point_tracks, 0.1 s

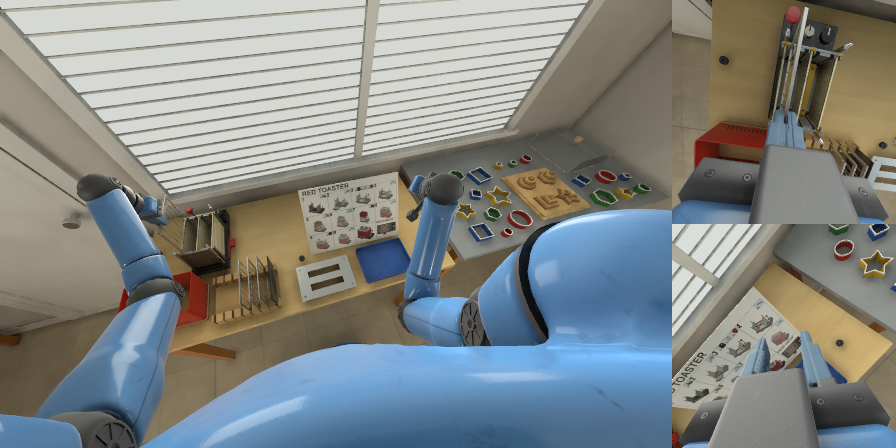R 274 -113 734, 11 -15 98, 92 40 -5, 40. L -589 -10 754, -7 34 94, 96 -22 16, 3. Base. Camera 914, 0 -56 -83
0: (429.6, 188.5, 0.616)
1: (410.0, 185.0, 0.735)
2: (427.1, 192.2, 0.732)
10: (132.3, 205.5, 0.641)
11: (163.7, 219.3, 0.756)
12: (156.2, 220.9, 0.752)
base: (0.000, 0.000, 0.000)

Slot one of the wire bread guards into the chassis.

0: (429.5, 188.5, 0.616)
1: (409.9, 185.0, 0.735)
2: (427.1, 192.2, 0.732)
10: (132.2, 207.6, 0.641)
11: (163.4, 220.2, 0.756)
12: (156.9, 221.5, 0.753)
